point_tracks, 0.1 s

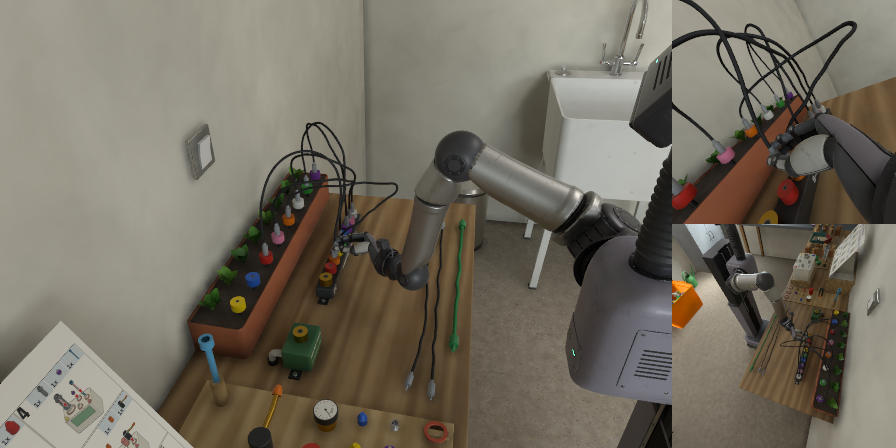R 6 49 1197, -97 5 24, 16 -58 80, 6, tips 12 30 105, 20 47 106, 5 49 106, -8 36 47. Base. Camera 808, -5 -83 -56
0: (388.5, 241.7, 1.169)
1: (336.8, 247.4, 1.187)
2: (338.5, 240.7, 1.207)
3: (0.012, 0.030, 0.105)
4: (0.020, 0.047, 0.106)
5: (0.005, 0.049, 0.106)
6: (-0.008, 0.036, 0.047)
base: (0.000, 0.000, 0.000)

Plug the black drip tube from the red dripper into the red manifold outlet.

0: (381.4, 251.0, 1.185)
1: (330.1, 251.1, 1.201)
2: (331.7, 245.7, 1.217)
3: (0.015, 0.054, 0.095)
4: (0.018, 0.035, 0.101)
5: (0.004, 0.037, 0.101)
